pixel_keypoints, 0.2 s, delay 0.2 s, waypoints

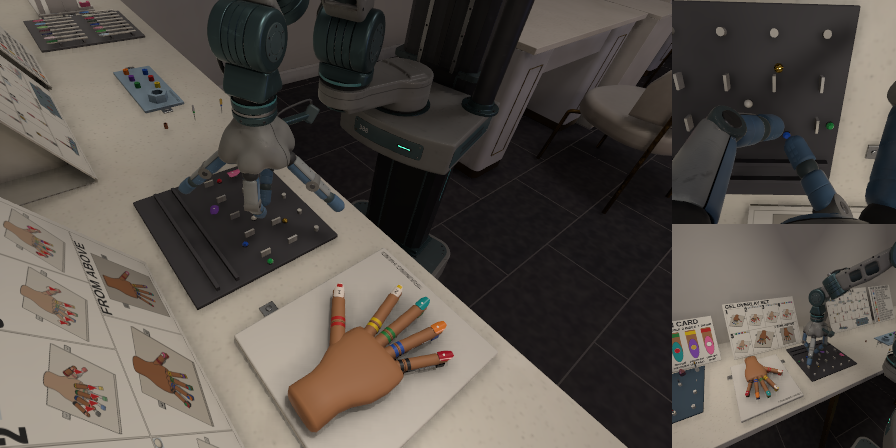R -122 -35 626, -8 71 70, -9 70 -71, 8, tips 0 -13 157, 124 0 138, 0 14 157, -124 0 138. Base. Camera 510, 9 -71 -70

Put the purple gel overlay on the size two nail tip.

R371354558383436552382454549t500500500i500500500m500500500r500500500 B500500500
